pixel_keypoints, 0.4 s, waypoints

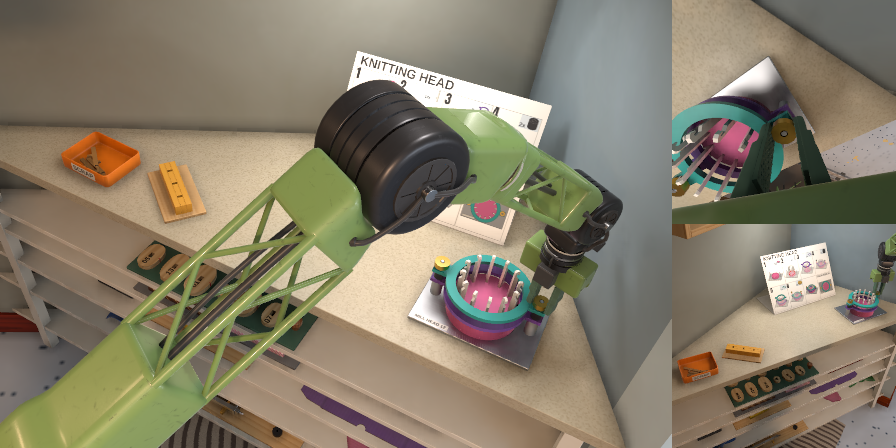R 362 146 1197, -5 71 70, 70 52 -48, 26. Camera 1004, 5 -71 -70

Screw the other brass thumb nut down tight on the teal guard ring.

R720553499689607501715635497
